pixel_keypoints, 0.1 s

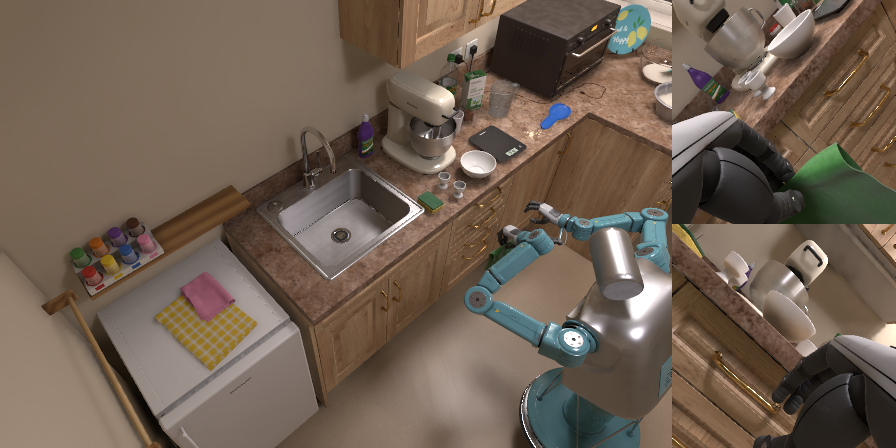R 827 -38 2051, -38 11 92, -51 -85 -11, 33, tips 15 23 124, 21 71 126, 4 70 125. L 645 80 1819, -1 54 84, 44 76 -48, 1, tips 16 -42 122, 21 -57 124, 5 -58 124. Base. Camera 2399, -6 -66 -75

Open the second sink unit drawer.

R706486521686497520682481519t500500500i500500500m500500500 L678504496668530499666527496t502487495i499509497m500503499 B500500500
